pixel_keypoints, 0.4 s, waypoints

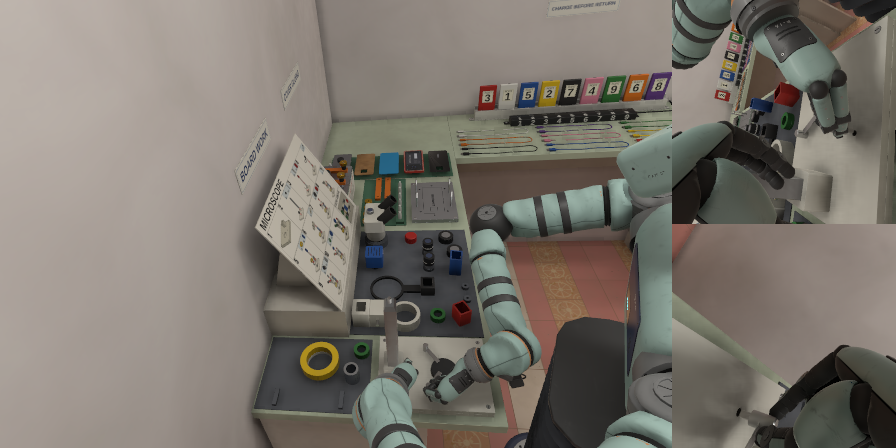R 197 339 876, -37 27 89, -71 53 -46, 2, tips 13 29 104, 13 50 105, 5 36 57. L 118 321 827, -12 52 85, -62 62 -47, 40, tips 13 -13 104, 17 -66 106, 4 -66 105. Base. Camera 1681, -12 -78 -62

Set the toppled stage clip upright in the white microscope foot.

R628748501594736500589744503t500504499i501497499m500500500 L575720500551757501565724498t500500501i500500500m500500500 B500500500
